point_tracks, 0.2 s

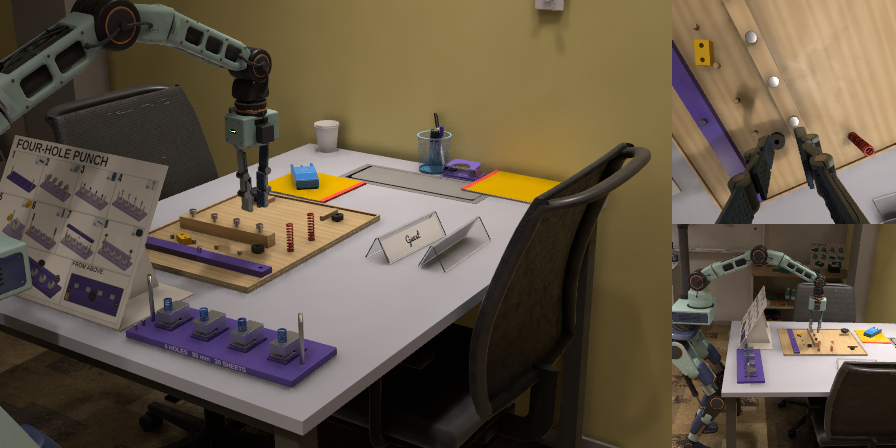R -168 -52 2053, 1 94 34, 71 -25 66, 28. Base. Camera 762, -2 -94 -34
0: (251.5, 141.4, 2.012)
1: (244.7, 200.4, 2.038)
2: (262.6, 195.0, 2.069)
base: (0.000, 0.000, 0.000)

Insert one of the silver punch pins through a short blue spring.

0: (255.0, 151.1, 2.036)
1: (249.2, 209.4, 2.061)
2: (266.3, 203.7, 2.093)
